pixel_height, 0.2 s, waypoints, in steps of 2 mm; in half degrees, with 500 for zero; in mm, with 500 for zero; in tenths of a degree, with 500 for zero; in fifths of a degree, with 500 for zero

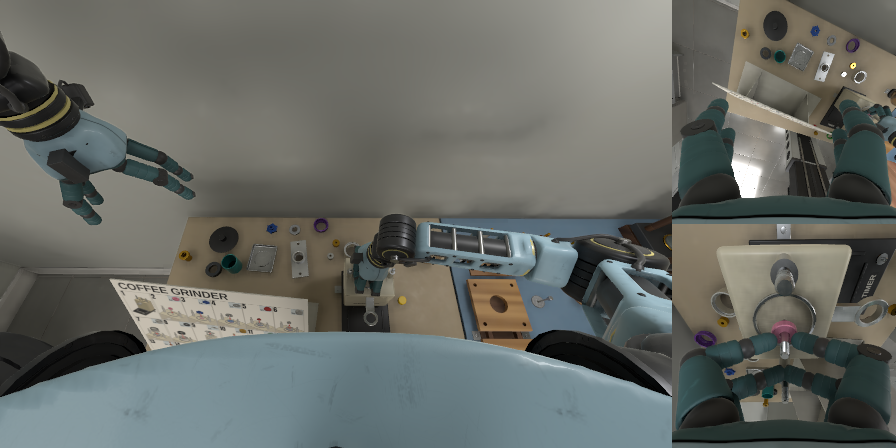R 65 618 184, -19 98 0, -1 0 -100, 11, tips 19 -13 109, 19 14 110, -19 6 107, -19 -6 107. L -297 312 215, 0 100 0, 94 0 34, 112, tips 19 66 131, 19 -66 131, -19 -66 131, -19 66 131. Base. Head 0 62. Camera 1523, 0 88 47, 100 0 0

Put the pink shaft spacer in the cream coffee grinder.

R360274447500500500489t500507496i500491494m500495497r500505497 L139194606 B500500500 E500500
